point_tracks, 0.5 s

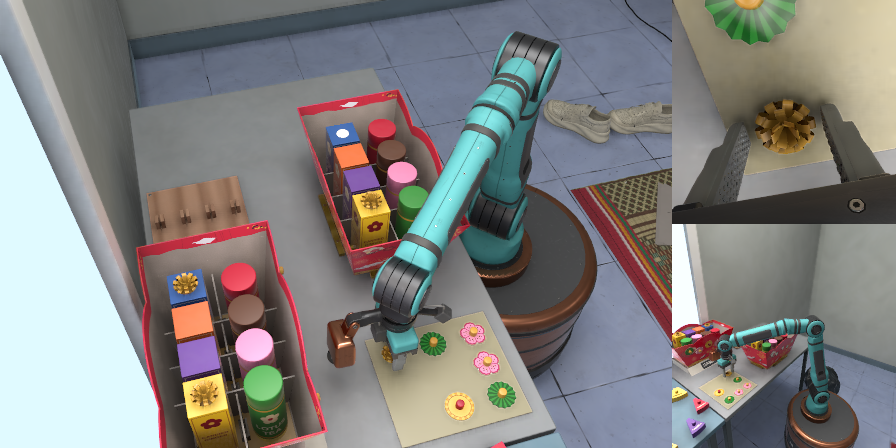R 111 248 1325, -1 63 77, 27 75 -61, 55. Base. Camera 1188, 1 -64 -77
0: (396.2, 317.5, 1.232)
1: (385.4, 333.6, 1.348)
2: (397.7, 366.5, 1.302)
base: (0.000, 0.000, 0.000)

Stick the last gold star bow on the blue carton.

0: (396.5, 318.4, 1.230)
1: (387.3, 338.8, 1.339)
2: (395.6, 361.1, 1.309)
